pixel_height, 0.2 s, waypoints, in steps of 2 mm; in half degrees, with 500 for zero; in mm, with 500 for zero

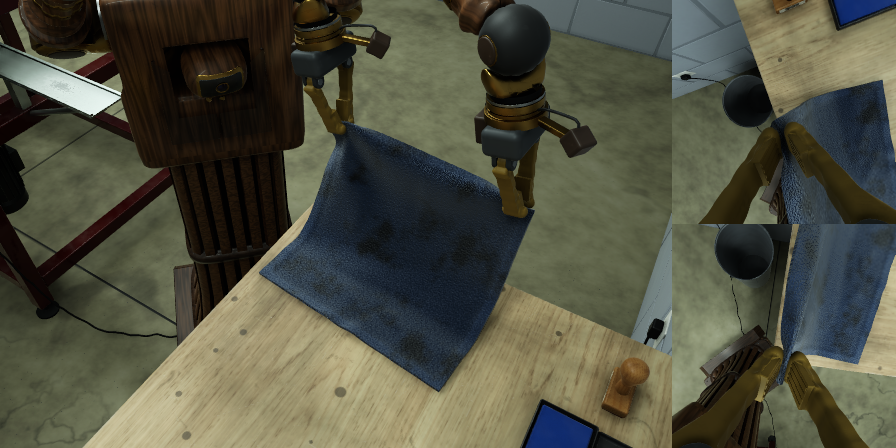R 4 512 704, 20 97 -16, -61 0 -79, 3. L 227 511 534, 20 97 -16, -61 0 -80, 4. Camera 1596, 0 72 70, 100 0 0

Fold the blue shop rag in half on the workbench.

R340120543500500501497 L518200543501501500501
